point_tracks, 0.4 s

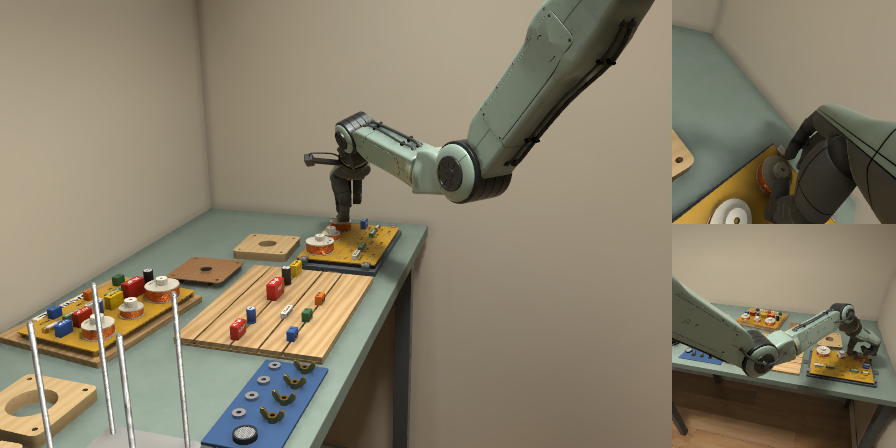R 15 -15 1539, 1 93 36, -8 -36 93, 17, tips 23 31 128, 23 81 130, 8 53 89, -14 48 80. Camera 503, -1 -95 -30
0: (340.8, 167.1, 1.496)
1: (342.0, 219.5, 1.522)
2: (340.6, 214.0, 1.556)
3: (0.023, 0.031, 0.128)
4: (0.023, 0.081, 0.130)
5: (0.008, 0.053, 0.089)
6: (-0.014, 0.048, 0.080)

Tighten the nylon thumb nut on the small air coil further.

0: (340.7, 163.1, 1.486)
1: (343.0, 215.8, 1.513)
2: (337.2, 210.6, 1.545)
3: (0.022, 0.031, 0.129)
